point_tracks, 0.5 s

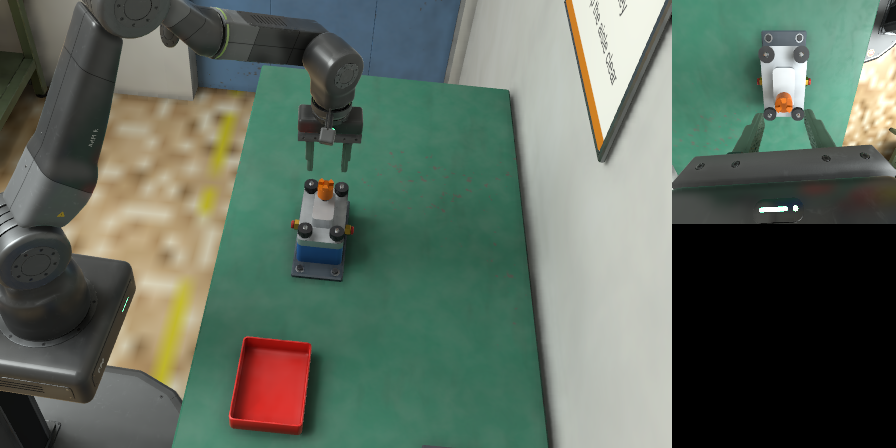R -16 -111 1403, -6 66 75, -100 -3 -5, 52. Base. Camera 1175, 6 -66 -75
0: (329.9, 112.5, 1.313)
1: (345.9, 163.3, 1.405)
2: (306.7, 161.8, 1.401)
base: (0.000, 0.000, 0.000)

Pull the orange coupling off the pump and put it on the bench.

0: (329.3, 119.5, 1.324)
1: (343.0, 169.3, 1.416)
2: (308.5, 168.0, 1.413)
